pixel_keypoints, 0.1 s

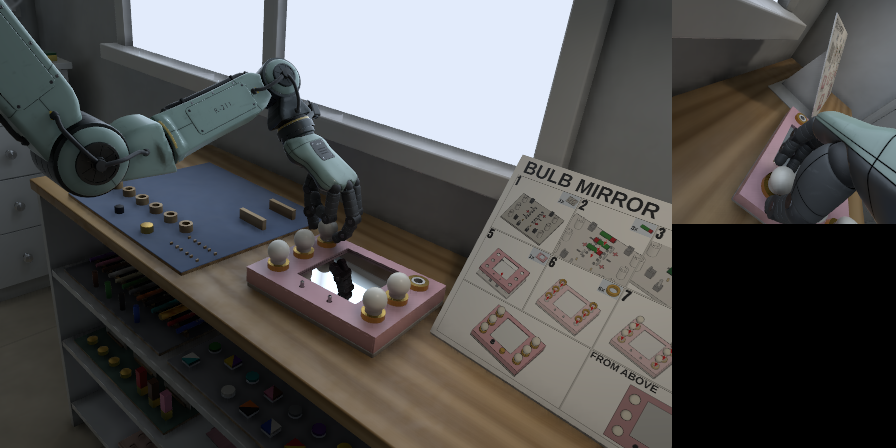R -14 3 989, -9 90 42, 80 32 -51, 41, tips 19 26 149, 31 86 150, 8 86 150, -13 48 78. Base. Camera 498, 9 -90 -43

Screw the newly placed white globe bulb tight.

R497405498474495491509506507t500500500i500500500m500500500r500500502 B500500500
